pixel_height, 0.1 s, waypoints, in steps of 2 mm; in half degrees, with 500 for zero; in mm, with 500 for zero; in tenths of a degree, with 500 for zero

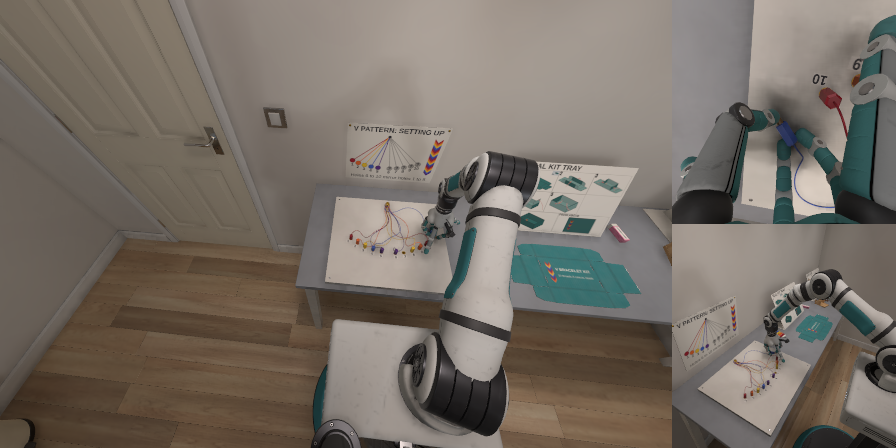R 421 868 576, 7 99 -9, -65 11 75, 29, tips 0 -22 147, 111 -36 131, 13 18 147, -13 18 147, -112 -36 130. Base. Camera 1704, 0 81 59, 100 0 0

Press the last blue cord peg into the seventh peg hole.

R434233417500500500493t500503498i499500500m497498498r503498498l502501502 B500500500
